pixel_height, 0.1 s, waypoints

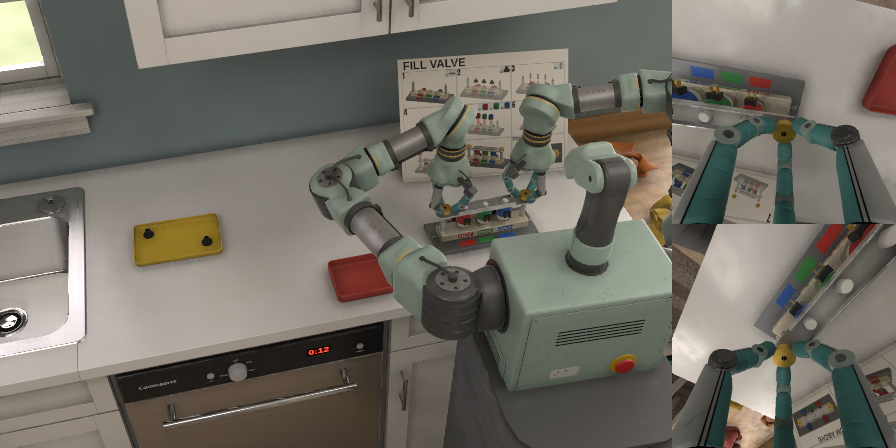R 408 1205 1366, 0 100 0, -37 0 93, 23, tips 0 -20 147, 17 9 146, -17 9 147. L 222 1204 1321, 0 100 0, -60 0 -80, 23, tips 0 19 147, 17 -9 147, -18 -9 147. Base. Camera 1312, -1 69 73, 100 2 0

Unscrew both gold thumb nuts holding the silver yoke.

R525191109500504500505t500497500i503501500m499501500 L444206108500505500504t500503499i503499499m498499499 B500500501
